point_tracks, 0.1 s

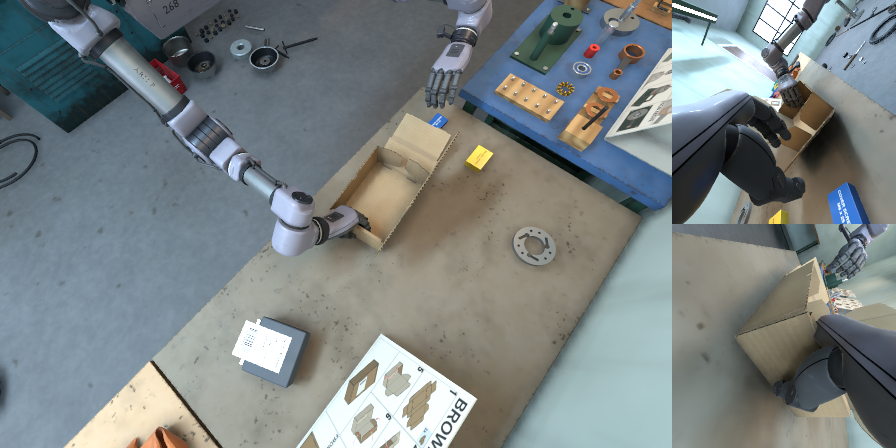R 48 24 827, 50 46 73, 54 -83 15, 3, tips 13 41 123, 22 59 124, 5 60 125, -12 61 122, -31 63 109. L 282 -345 850, 2 79 62, 64 -48 59, 48, tips 15 -15 124, 23 -78 125, 5 -78 125, -14 -79 122, -35 -79 109. Base. Camera 802, -5 -35 -93
0: (330.0, 209.9, 0.739)
1: (350.3, 235.6, 0.825)
2: (355.0, 228.4, 0.828)
3: (0.013, 0.041, 0.123)
4: (0.022, 0.059, 0.124)
5: (0.005, 0.060, 0.125)
6: (-0.012, 0.061, 0.122)
7: (-0.031, 0.063, 0.109)
10: (445.5, 49.4, 0.776)
11: (442.2, 95.7, 0.871)
12: (431.3, 101.7, 0.830)
13: (0.015, -0.015, 0.124)
14: (0.023, -0.078, 0.125)
15: (0.005, -0.078, 0.125)
16: (-0.014, -0.079, 0.122)
17: (-0.035, -0.079, 0.109)
base: (0.000, 0.000, 0.000)

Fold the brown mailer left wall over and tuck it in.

0: (329.2, 210.4, 0.749)
1: (350.0, 235.2, 0.835)
2: (353.9, 229.1, 0.838)
3: (0.020, 0.075, 0.103)
4: (0.021, 0.042, 0.117)
5: (0.005, 0.051, 0.121)
6: (-0.012, 0.055, 0.120)
7: (-0.031, 0.060, 0.109)
10: (445.0, 49.2, 0.778)
11: (441.7, 95.4, 0.872)
12: (430.8, 101.4, 0.831)
13: (0.015, -0.016, 0.124)
16: (-0.014, -0.078, 0.122)
